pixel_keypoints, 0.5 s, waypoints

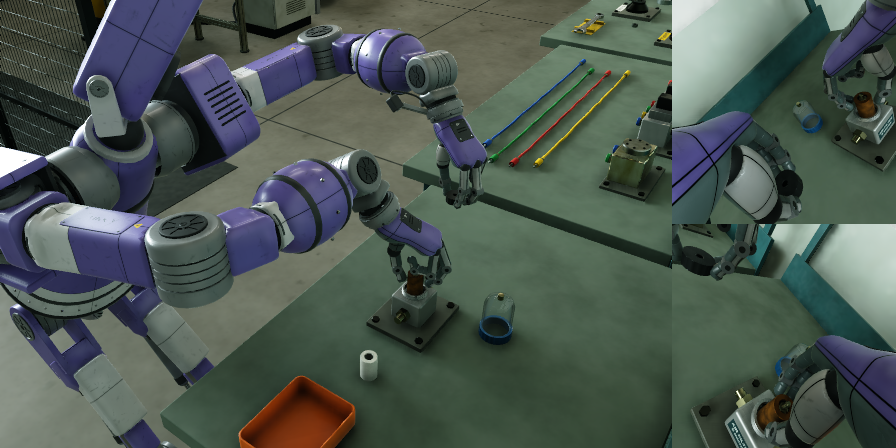R 133 86 1059, 3 82 58, 99 7 -14, 30, tips 15 24 124, 24 69 125, 6 69 125, -10 40 67. L 215 -52 1151, 3 81 58, -53 -48 70, 24, tips 15 -27 124, 24 -65 126, 6 -65 125, -10 -43 55. Base. Camera 780, -3 -82 -58

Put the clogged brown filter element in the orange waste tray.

R582487500571575498586576501t500503499i500494500m500492500r500500500 L623367500612450496622461505t502481494i498511497m500508497r500500500
